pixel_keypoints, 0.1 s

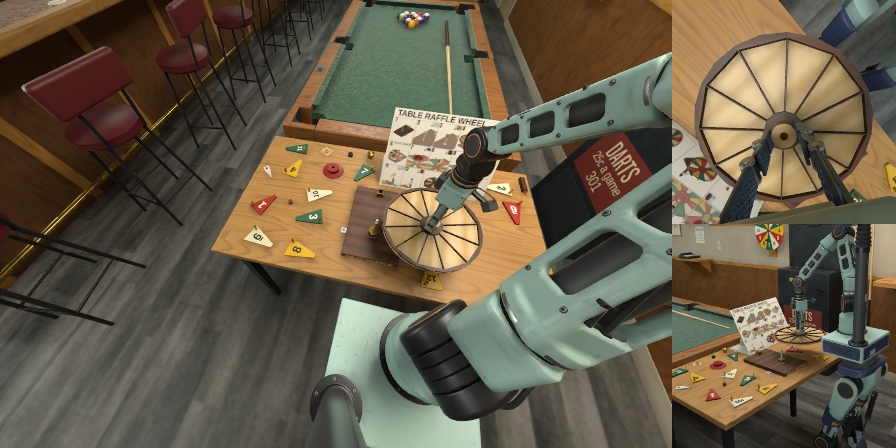R 299 -11 677, 0 52 86, -66 64 -39, 39. Base. Camera 750, 0 -52 -86

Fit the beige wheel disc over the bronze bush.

R592448505581479501573492508 B500500500
